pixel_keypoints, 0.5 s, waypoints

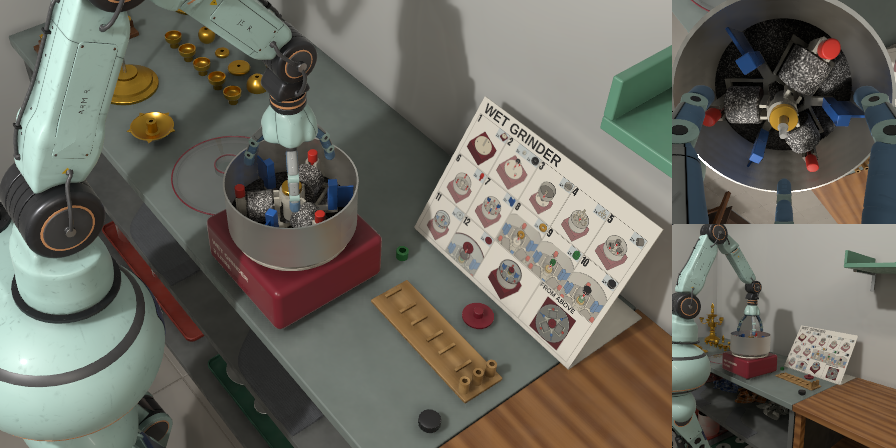R -77 -90 1619, 0 69 72, 91 30 -28, 142, tips 0 -81 147, 70 41 146, -70 41 146. Base. Camera 1365, 0 -69 -73

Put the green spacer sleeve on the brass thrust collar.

R493310500463376497525407502t500518500i478487500m522487500
